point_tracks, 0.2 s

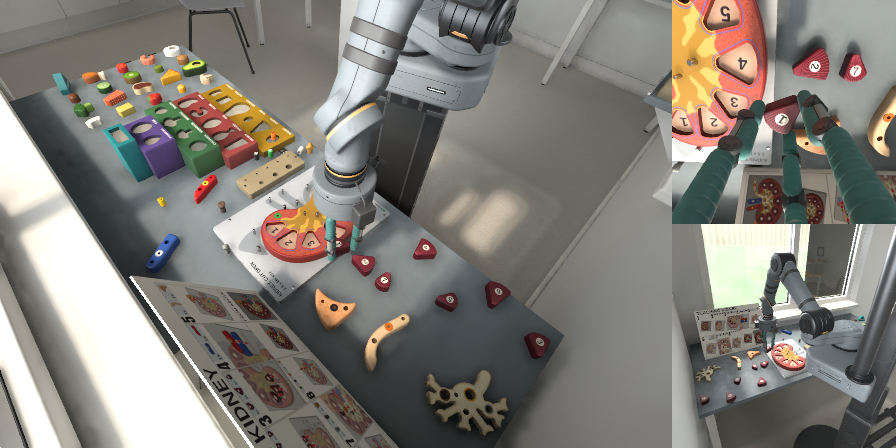R 7 40 686, -4 60 80, 100 2 3, 44. Base. Camera 653, 4 -60 -80
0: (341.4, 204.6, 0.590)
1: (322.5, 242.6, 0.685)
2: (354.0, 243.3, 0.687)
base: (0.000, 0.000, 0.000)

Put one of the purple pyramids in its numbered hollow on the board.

0: (313.4, 193.5, 0.603)
1: (300.3, 234.4, 0.695)
2: (328.0, 230.9, 0.703)
